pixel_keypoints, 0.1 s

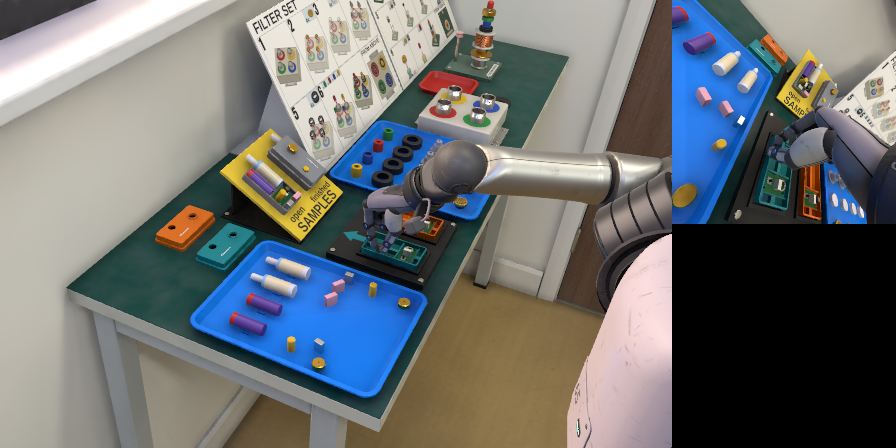R 64 28 1041, -8 79 60, -76 -44 48, 0, tips 13 30 105, 13 47 106, 6 36 57, -8 35 50. Base. Camera 697, 6 -80 -60

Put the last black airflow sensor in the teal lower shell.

R581417519576519519561510517t500507498i501493498m500500500r500500500 B500500500
